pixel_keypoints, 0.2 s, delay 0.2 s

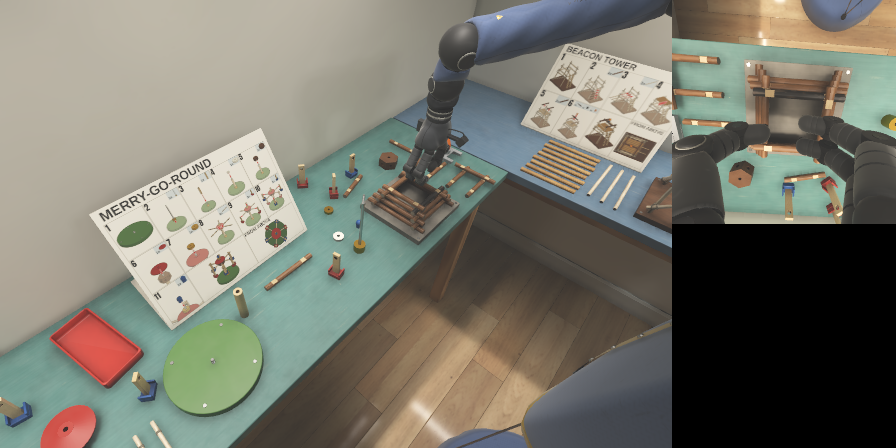R 246 -136 1048, -1 69 73, -68 53 -51, 31, tips 0 -28 159, 15 26 161, -15 26 160. Base. Camera 783, 1 -69 -72

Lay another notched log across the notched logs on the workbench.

R574395487573441490560457486t500500501i500500500m500500500 B500500500
